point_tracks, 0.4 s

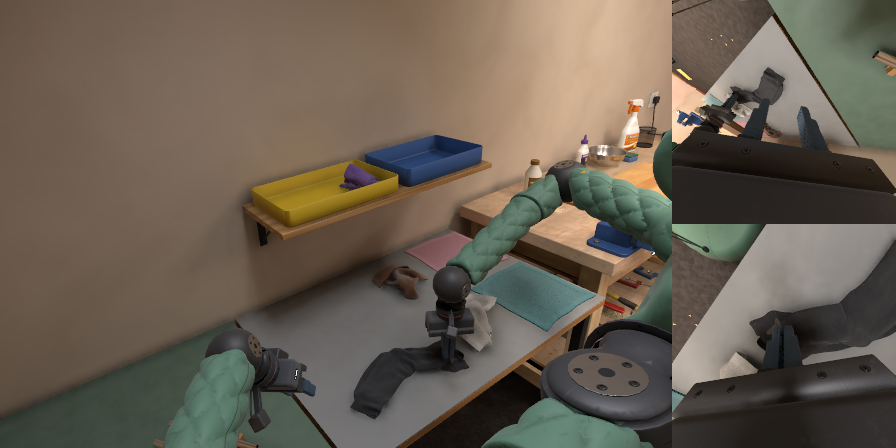R 288 331 1134, 7 90 43, -100 8 -2, 3. L -72 321 852, 44 53 73, -89 14 43, 40. Camera 856, -6 -90 -43
0: (448.9, 313.5, 1.083)
1: (451.2, 350.9, 1.134)
2: (442.2, 351.6, 1.134)
10: (263.6, 370.9, 0.765)
11: (284.9, 388.1, 0.865)
12: (311.5, 388.7, 0.839)

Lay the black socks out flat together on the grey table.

0: (450.8, 318.6, 1.096)
1: (452.3, 355.1, 1.148)
2: (444.5, 355.8, 1.148)
10: (263.6, 370.9, 0.765)
11: (284.9, 388.1, 0.865)
12: (311.4, 388.7, 0.839)
